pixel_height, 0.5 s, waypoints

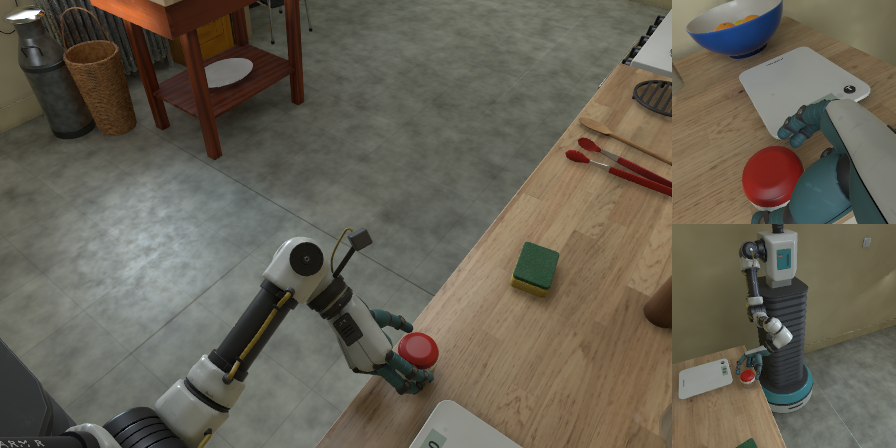R 117 675 384, 75 65 12, 16 0 -99, 73, tips 15 2 124, 24 91 126, 6 91 125, -10 40 63, -22 40 58. Camera 728, 0 72 70, 100 0 0

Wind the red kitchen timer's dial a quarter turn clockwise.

R414352053500461500499t500500500i500500500m500500500r500500503l501500501
